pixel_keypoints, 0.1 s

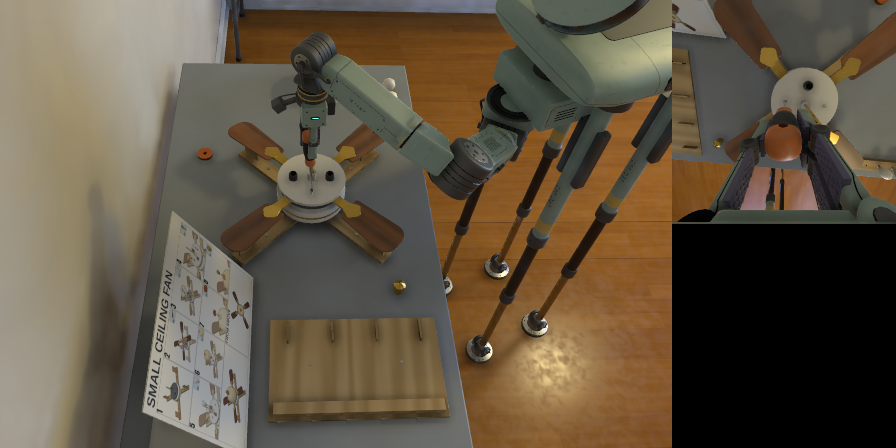R -56 -177 1380, -5 60 79, -16 -79 59, 31. Base. Camera 2042, 5 -61 -79

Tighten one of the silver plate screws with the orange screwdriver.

R476321502472390503477370500
